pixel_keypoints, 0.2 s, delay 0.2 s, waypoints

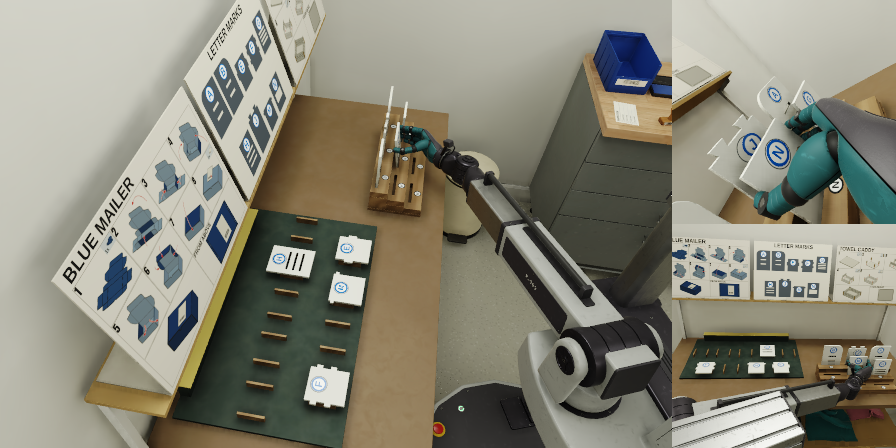R 195 -261 1595, -98 -6 19, 17 -74 65, 88, tips 16 -2 122, 21 101 120, 4 100 123, -13 100 120, -28 95 101. Base. Camera 1139, 3 -67 -75

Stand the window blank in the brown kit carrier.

R602376501561388503564359498t500515501i499496501m500494501r501496500 B500500500
